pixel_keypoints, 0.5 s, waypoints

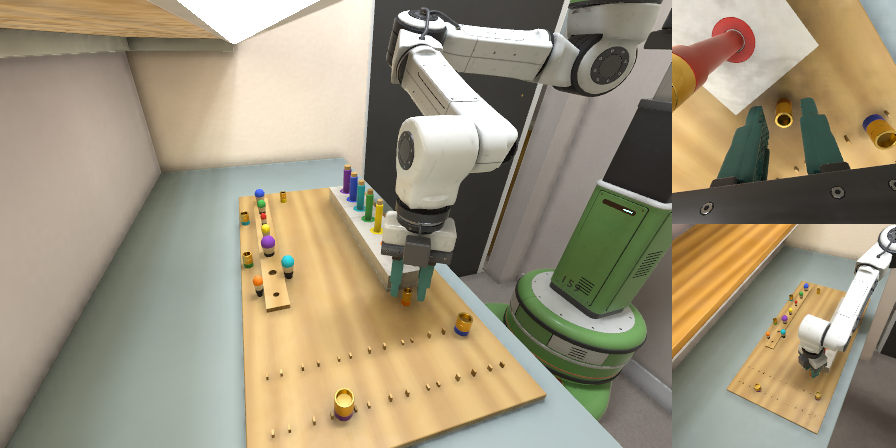R 115 101 478, -1 86 51, 97 13 -20, 30. Camera 1293, 1 -86 -51

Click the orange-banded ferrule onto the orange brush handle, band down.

R581506512563598504576601516
